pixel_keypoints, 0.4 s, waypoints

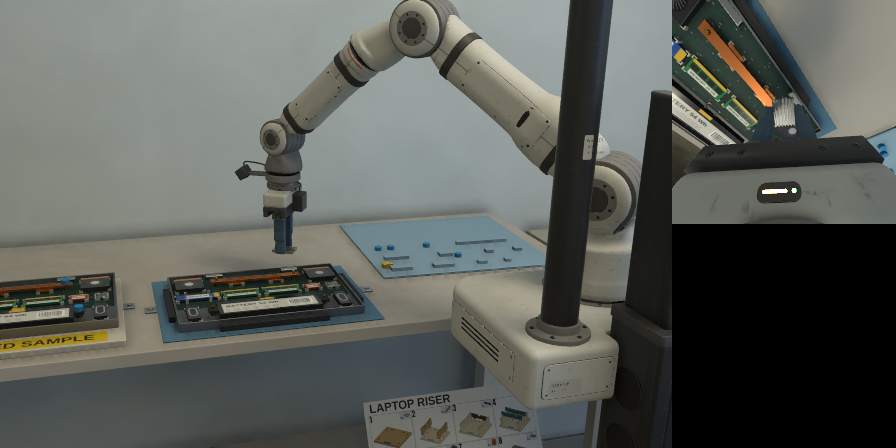R -106 42 1652, -1 96 30, 25 -28 92, 29. Base. Camera 1430, 1 -95 -30

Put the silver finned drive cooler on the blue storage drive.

R382464440384560442384549440 B500500500
